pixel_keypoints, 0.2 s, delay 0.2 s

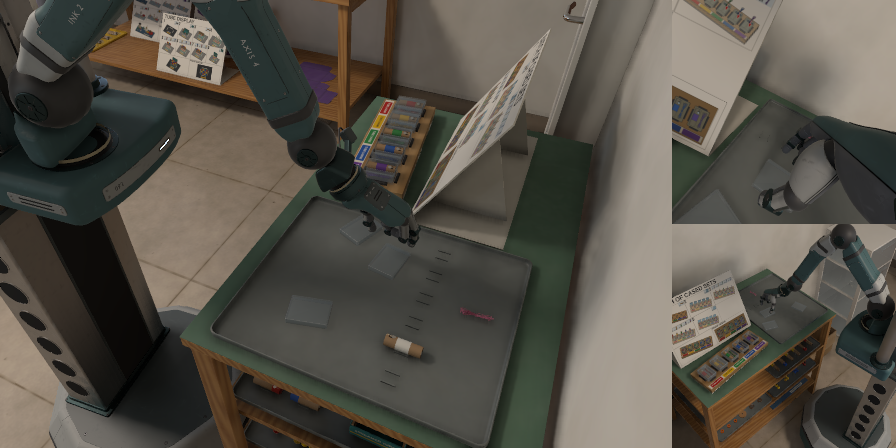R 99 18 913, 15 54 83, 86 34 -38, 41, tips 15 8 124, 15 85 125, 6 43 74. Base. Camera 694, 0 -73 -68

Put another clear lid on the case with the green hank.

R547474493539521493567539494t500500500i500500500m500500500
